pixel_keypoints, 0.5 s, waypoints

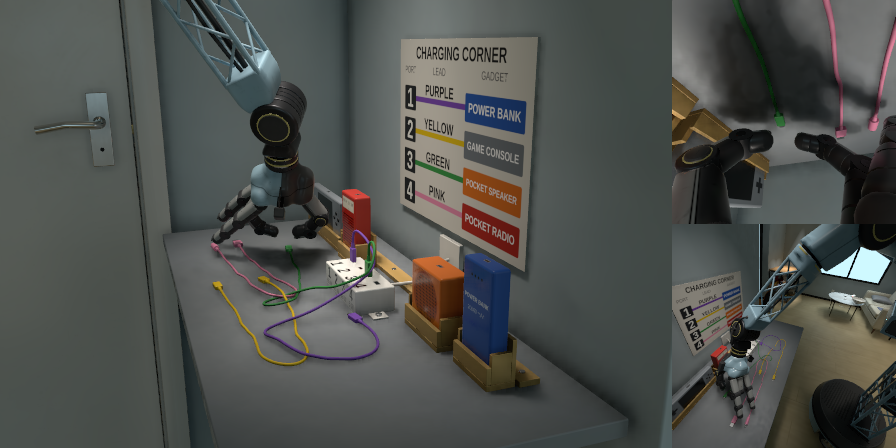R -97 20 1294, -1 72 69, -100 -4 3, 25, tips 0 -25 158, 30 125 157, 0 23 160, -30 125 157. Camera 393, -2 -96 -27

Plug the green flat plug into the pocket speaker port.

R448461502462531502441529502t500500500i500500500m500499500r500500500
